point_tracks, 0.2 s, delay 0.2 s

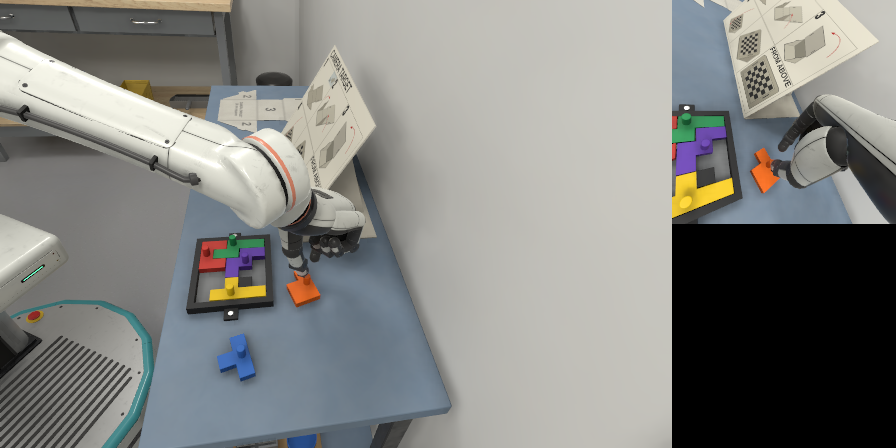R -46 63 650, -8 74 67, 53 -53 66, 6, tips 21 46 177, 22 85 178, 9 62 106, -14 57 94, -31 55 84. Base. Camera 1352, 7 -74 -67
0: (311.5, 206.6, 0.570)
1: (304.3, 263.5, 0.641)
2: (312.9, 254.7, 0.658)
3: (0.021, 0.046, 0.177)
4: (0.022, 0.085, 0.178)
5: (0.009, 0.062, 0.106)
6: (-0.014, 0.057, 0.094)
7: (-0.031, 0.055, 0.084)
base: (0.000, 0.000, 0.000)

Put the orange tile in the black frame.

0: (316.3, 206.9, 0.576)
1: (308.3, 263.5, 0.647)
2: (316.6, 254.7, 0.665)
3: (0.021, 0.047, 0.177)
7: (-0.030, 0.056, 0.083)
base: (0.000, 0.000, -0.001)
